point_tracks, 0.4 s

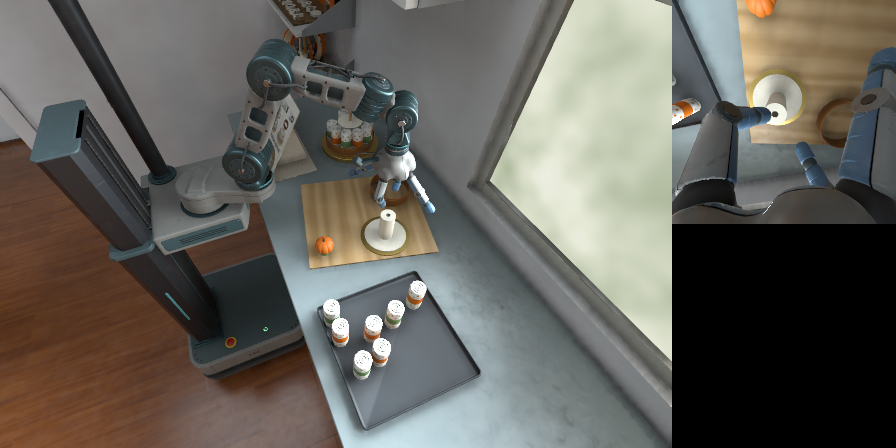R 150 -84 940, 2 62 78, 58 -64 50, 53, tips 0 -36 158, 124 0 138, 0 36 158, -124 0 138. Base. Camera 1683, -2 -63 -78
0: (393.2, 160.2, 0.847)
1: (381.5, 201.0, 0.922)
2: (394.4, 185.4, 0.959)
3: (0.000, -0.036, 0.158)
4: (0.124, 0.000, 0.138)
5: (0.000, 0.036, 0.158)
6: (-0.124, 0.000, 0.138)
base: (0.000, 0.000, 0.000)

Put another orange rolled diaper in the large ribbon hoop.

0: (406.6, 192.7, 0.798)
1: (393.2, 233.3, 0.872)
2: (406.4, 215.6, 0.910)
